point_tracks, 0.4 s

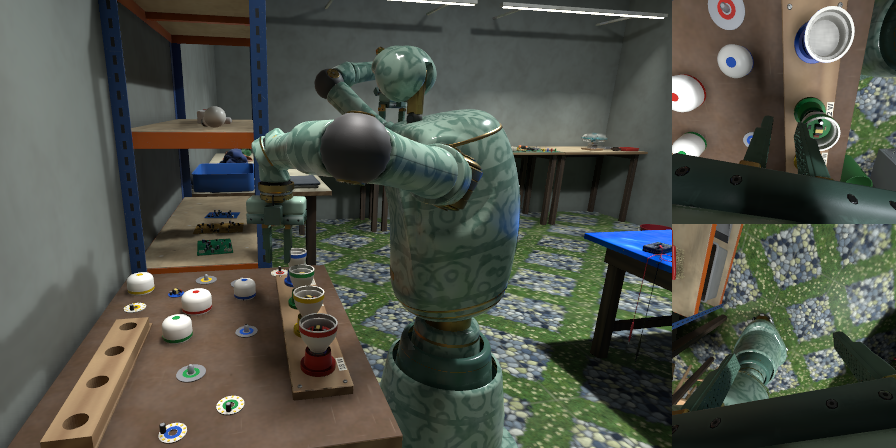R 200 -343 1516, -2 96 26, 65 -19 74, 110. L -117 65 852, -1 96 27, 100 3 -5, 26. Base. Camera 411, 2 -96 -27
0: (392.3, 93.3, 1.485)
1: (380.2, 128.4, 1.468)
2: (400.1, 127.7, 1.564)
10: (275.6, 197.4, 0.820)
11: (288.5, 255.5, 0.851)
12: (265.9, 254.8, 0.854)
base: (0.000, 0.000, 0.000)

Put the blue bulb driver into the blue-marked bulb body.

10: (232.4, 199.8, 0.843)
11: (245.1, 257.3, 0.870)
12: (225.3, 254.6, 0.883)
